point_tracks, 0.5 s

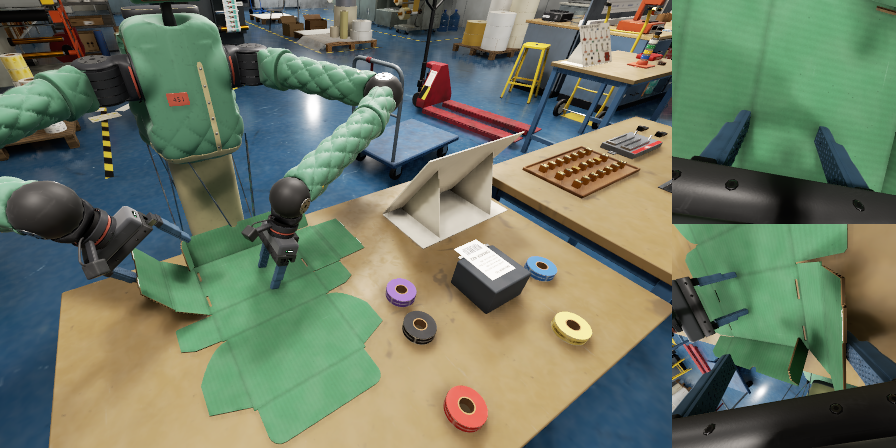R -349 69 666, 42 43 80, -70 71 -1, 110. L -163 119 803, -31 84 44, -51 -54 67, 70. Base. Camera 611, 1 -78 -62
0: (103.2, 232.9, 0.570)
1: (184.5, 233.9, 0.666)
2: (138.9, 280.2, 0.665)
10: (279.5, 230.9, 0.750)
11: (261.3, 260.8, 0.833)
12: (275.2, 284.3, 0.773)
base: (0.000, 0.000, 0.000)

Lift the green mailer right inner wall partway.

0: (160.7, 202.5, 0.603)
1: (230.5, 214.2, 0.696)
2: (183.2, 255.7, 0.689)
10: (279.3, 234.5, 0.758)
11: (261.3, 263.8, 0.841)
12: (275.0, 287.3, 0.780)
base: (0.000, 0.000, -0.001)
